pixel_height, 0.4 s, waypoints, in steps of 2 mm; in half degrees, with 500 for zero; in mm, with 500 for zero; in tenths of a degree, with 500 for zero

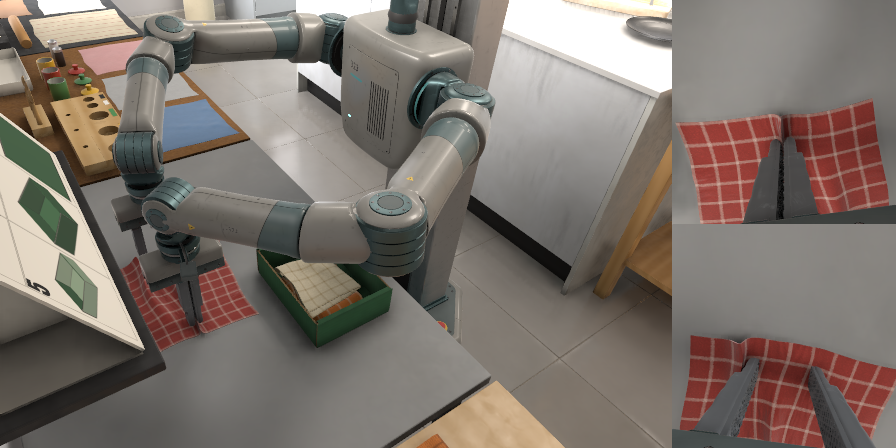R -327 755 783, 0 100 1, 85 0 53, 55. L -232 755 634, 0 100 0, -84 0 -53, 2. Base. Camera 1549, 3 64 77, 100 -4 0

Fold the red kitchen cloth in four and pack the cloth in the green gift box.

R161252406499500499501 L193316396500500500498 B500500500
